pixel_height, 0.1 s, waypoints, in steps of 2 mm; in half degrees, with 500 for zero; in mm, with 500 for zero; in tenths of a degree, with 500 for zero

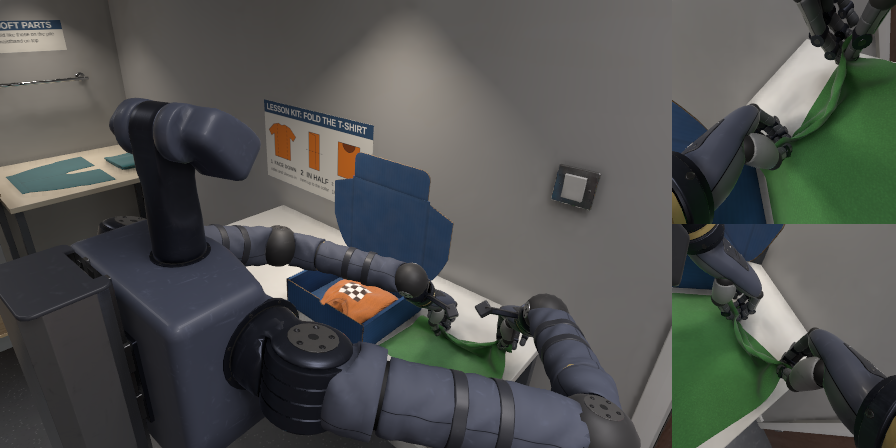R 375 672 771, -4 99 11, 16 -10 98, 0, tips 16 47 121, 17 58 126, 4 53 124, -12 50 122, -28 53 109. L 261 715 869, 2 100 7, -79 6 -61, 1, tips 15 -43 122, 21 -59 125, 4 -59 124, -13 -59 122, -28 -61 109. Base. Camera 1549, 1 44 90, 100 -1 0

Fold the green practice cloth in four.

R501344438499501500500t504524487i502479492m500495497r500502500l500500500 L437331415501500500514t500513502i500497501m500497501r500497500l500497500 B500500501
